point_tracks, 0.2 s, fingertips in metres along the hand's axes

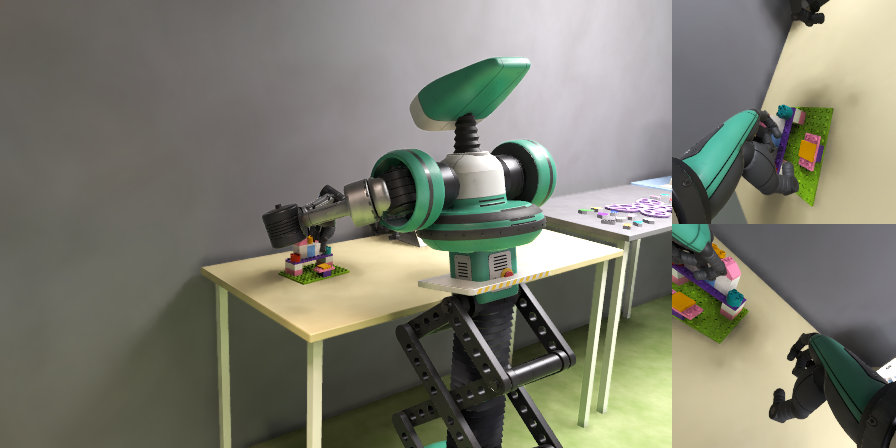R 157 49 2165, -3 97 25, -65 -21 73, 31, tips 16 15 107, 16 78 108, 6 44 74, -10 40 66, -22 39 59. L -44 84 2066, -25 94 24, -1 24 -97, 25, tips 16 -19 107, 16 -75 108, 6 -44 74, -10 -41 66, -21 -39 59. Base. Camera 1428, 2 -97 -25
0: (384.6, 202.3, 2.134)
1: (388.5, 239.8, 2.146)
2: (377.6, 236.4, 2.183)
3 thumb: (0.016, 0.015, 0.107)
4 index: (0.016, 0.078, 0.108)
5 middle: (0.006, 0.044, 0.074)
6 ring: (-0.010, 0.040, 0.066)
7 little: (-0.022, 0.039, 0.059)
10: (330.6, 213.7, 2.037)
11: (320.8, 251.9, 2.044)
12: (321.2, 247.8, 2.088)
13 thumb: (0.016, -0.019, 0.107)
14 index: (0.016, -0.075, 0.108)
15 middle: (0.006, -0.044, 0.074)
16 ring: (-0.010, -0.041, 0.066)
17 little: (-0.021, -0.039, 0.059)
base: (0.000, 0.000, 0.000)

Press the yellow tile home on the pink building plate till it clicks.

0: (384.8, 202.3, 2.134)
1: (388.7, 239.8, 2.145)
2: (377.7, 236.3, 2.183)
3 thumb: (0.015, 0.015, 0.107)
4 index: (0.016, 0.079, 0.108)
7 little: (-0.021, 0.039, 0.059)
10: (333.4, 219.9, 2.046)
11: (322.6, 257.6, 2.055)
12: (323.7, 253.4, 2.099)
13 thumb: (0.016, -0.018, 0.107)
15 middle: (0.006, -0.044, 0.073)
